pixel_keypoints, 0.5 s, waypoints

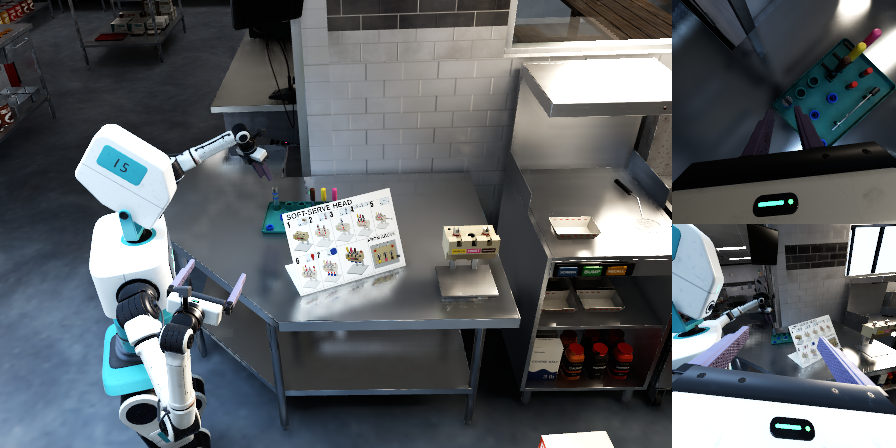R -311 126 1527, 18 -50 85, 96 26 -4, 128. L -296 -202 2464, 28 57 77, 79 32 -52, 38. Base. Camera 1397, -4 -83 -56

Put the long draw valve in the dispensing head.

R364613500 L427422528442452526433445527 B500500500
